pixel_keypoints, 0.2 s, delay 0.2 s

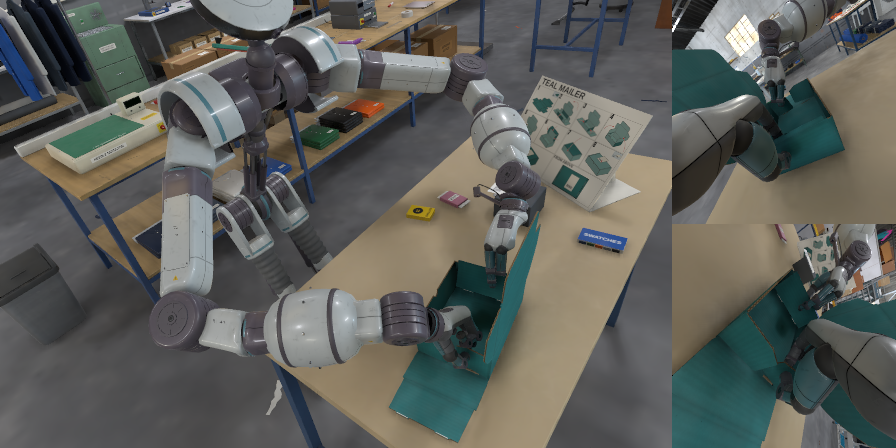R 289 285 930, 53 80 28, 56 -58 60, 0, tips 24 47 133, 28 66 135, 9 56 79. L 397 133 1082, 4 94 34, 46 -32 83, 0, tips 21 -47 149, 23 -80 154, 9 -56 79. Base. Camera 1673, -17 -78 -60

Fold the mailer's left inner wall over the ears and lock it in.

R607634502631702500635689505t499518489i504485490m500500500 L659514485657575492656579499t503485495i503521493m500500500 B500500500
